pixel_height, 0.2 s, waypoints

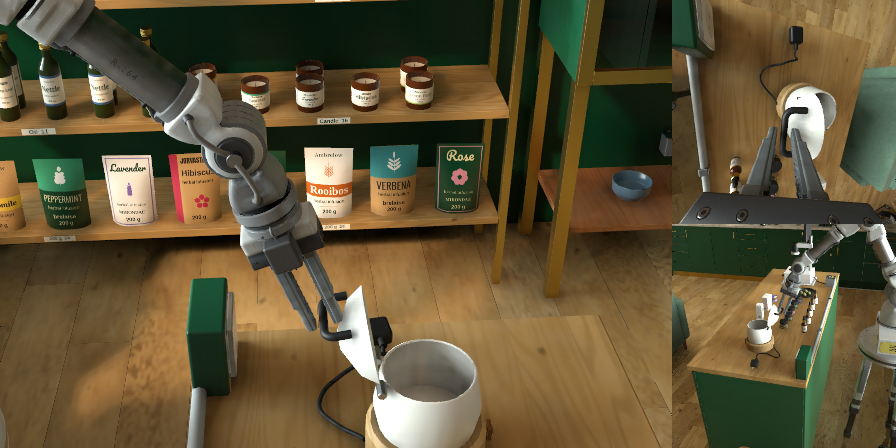R -21 688 860, 34 94 2, 94 -34 6, 19. Camera 910, 0 55 84, 100 1 0

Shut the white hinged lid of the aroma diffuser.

R323316219
